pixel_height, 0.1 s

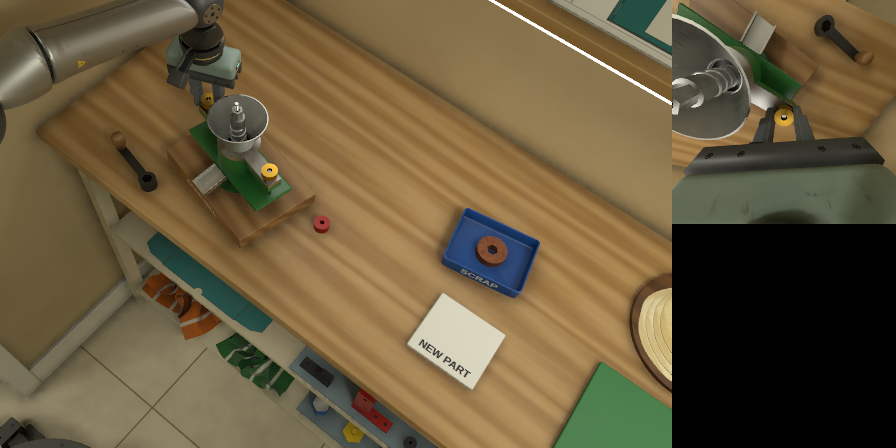R -135 907 743, 0 100 0, -97 0 23, 25. Base. Camera 1052, 8 87 49, 100 -10 0

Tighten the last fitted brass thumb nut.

R208099144500500500475 B500500500
